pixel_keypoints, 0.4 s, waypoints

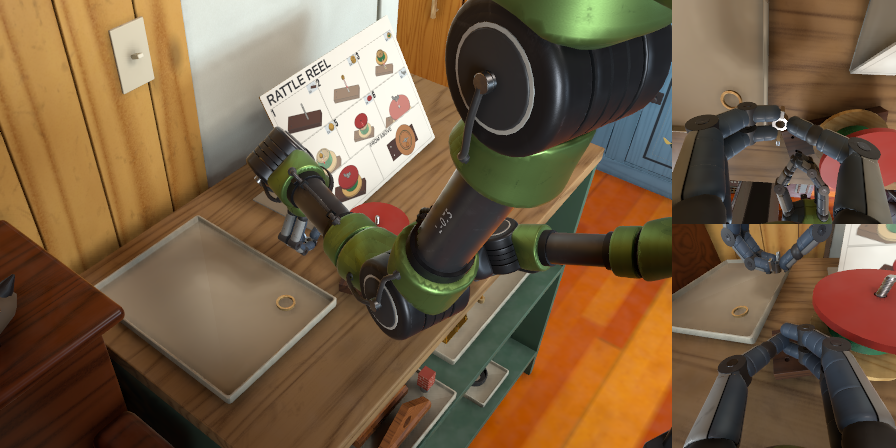R 58 85 1241, -85 2 52, 40 -61 68, 0, tips 0 -3 145, 12 5 147, -12 5 146. L -46 33 1253, -2 75 66, 64 -50 59, 6, tips 0 11 129, 12 -12 130, -12 -12 130. Base. Camera 941, 0 -75 -67

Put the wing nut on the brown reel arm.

R593571500529577500533566500t500501499i500498500m500498500 L534400509532475508531485509t500496498i500503498m500504498 B500500500
